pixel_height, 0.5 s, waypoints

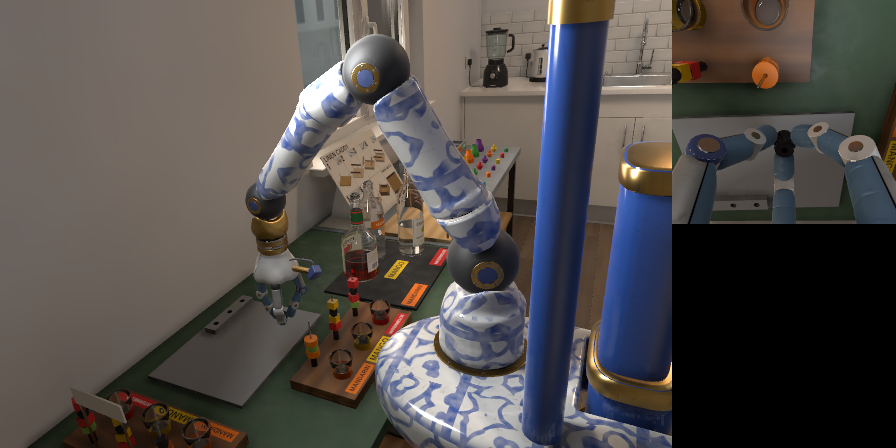R -161 551 850, -1 100 1, -85 -1 -52, 15, tips 0 -15 146, 13 8 146, -13 8 146. Base. Camera 707, -4 39 92, 100 9 0

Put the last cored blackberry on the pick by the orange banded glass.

R301304173500500499486t500502499i496498498m504498498 B500500500
